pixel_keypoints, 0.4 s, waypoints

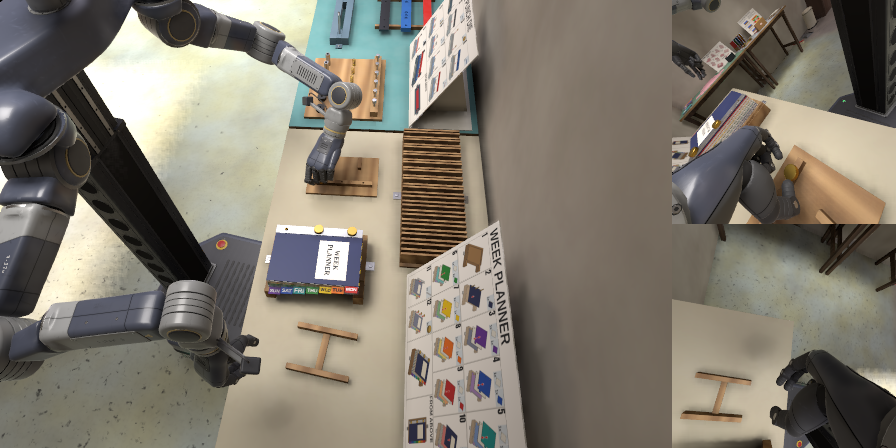R -160 236 775, 37 5 93, -46 88 14, 29, tips 14 25 124, 23 68 126, 7 69 125, -10 40 66, -22 39 59. L -42 -130 1187, 5 55 84, 55 -71 44, 18, tips 17 -24 107, 17 -70 108, 6 -44 74, -10 -41 65, -22 -39 60. Base. Camera 956, -5 -55 -84

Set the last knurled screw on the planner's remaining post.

R368718500416677500407706500t500500500i500500500m500500500r500500499l500500500 L482393516488431513481442517t500495500i500506500m500500500r500500500l500500500 B500500500
